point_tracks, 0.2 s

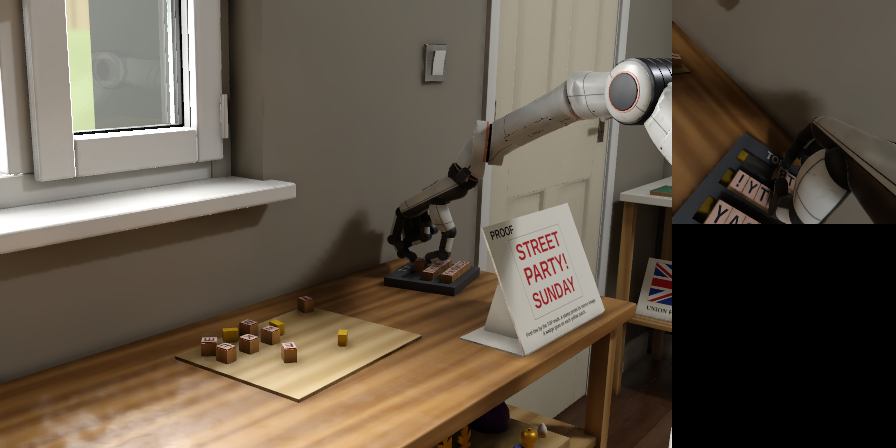R 181 83 1689, 0 98 17, -89 -8 45, 7, tips 25 46 155, 26 85 157, 9 63 89, -15 61 79, -31 59 72. Base. Camera 1218, 1 -98 -21
0: (420.9, 206.0, 1.668)
1: (426.1, 262.4, 1.683)
2: (414.2, 261.2, 1.695)
3: (0.025, 0.046, 0.155)
4: (0.026, 0.085, 0.157)
5: (0.009, 0.063, 0.089)
6: (-0.015, 0.061, 0.079)
7: (-0.031, 0.059, 0.072)
base: (0.000, 0.000, 0.000)

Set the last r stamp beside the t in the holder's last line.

0: (421.2, 206.1, 1.668)
1: (424.9, 262.3, 1.684)
2: (416.1, 261.4, 1.693)
3: (0.026, 0.056, 0.150)
4: (0.027, 0.077, 0.153)
5: (0.009, 0.064, 0.089)
6: (-0.014, 0.060, 0.079)
7: (-0.030, 0.059, 0.073)
